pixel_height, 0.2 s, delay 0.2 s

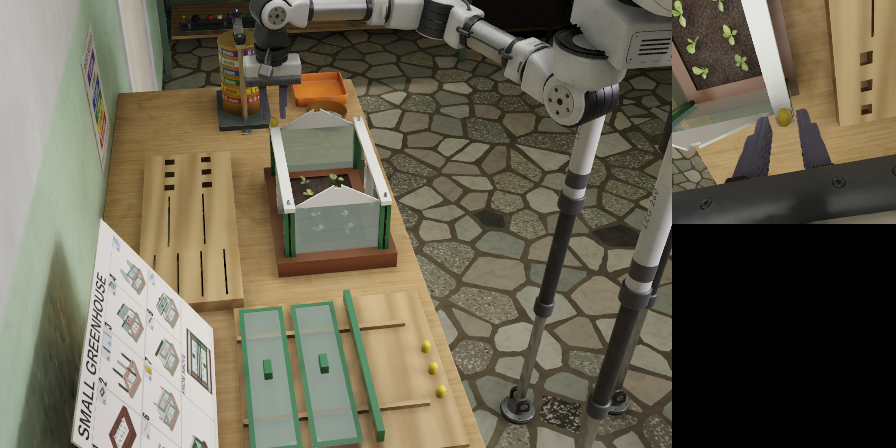R -119 826 1453, -1 100 0, -99 -1 -15, 26. Base. Camera 1013, 1 61 79, 100 -1 0

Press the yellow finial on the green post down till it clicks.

R273117174
